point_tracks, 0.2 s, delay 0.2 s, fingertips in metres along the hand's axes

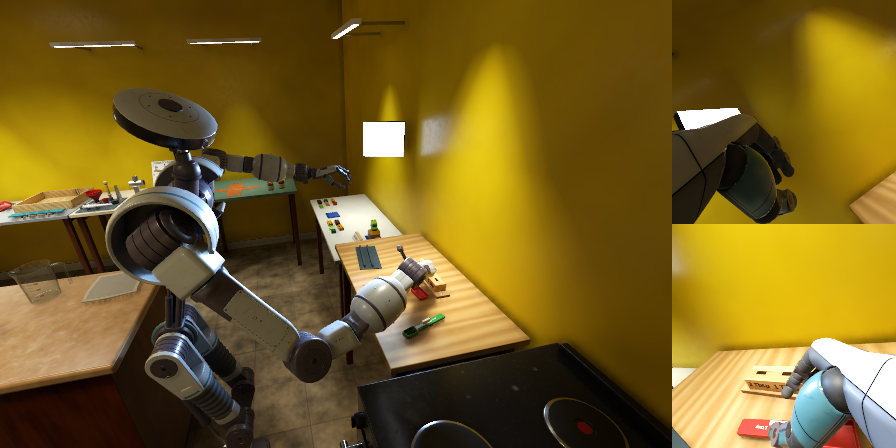R 323 204 1320, -19 33 93, 96 -14 25, 22, tips 21 29 153, 22 87 155, 9 54 93. L 50 -219 1735, 74 60 30, -67 69 28, 18, tips 21 -39 154, 33 -77 155, 9 -77 154. Base. Camera 818, -5 -91 -41
0: (425.2, 266.1, 1.209)
1: (407.7, 272.7, 1.315)
2: (416.6, 270.9, 1.325)
3 thumb: (0.021, 0.029, 0.153)
4 index: (0.022, 0.087, 0.155)
5 middle: (0.009, 0.054, 0.093)
10: (327.8, 169.0, 1.698)
11: (341.9, 185.7, 1.740)
12: (346.5, 180.7, 1.730)
13 thumb: (0.021, -0.039, 0.154)
14 index: (0.033, -0.077, 0.155)
15 middle: (0.009, -0.077, 0.154)
base: (0.000, 0.000, 0.000)

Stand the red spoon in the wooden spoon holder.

0: (424.8, 269.0, 1.216)
1: (407.4, 275.3, 1.322)
2: (416.3, 273.5, 1.332)
3 thumb: (0.022, 0.029, 0.153)
10: (327.8, 168.9, 1.699)
11: (341.8, 185.6, 1.740)
12: (346.5, 180.5, 1.730)
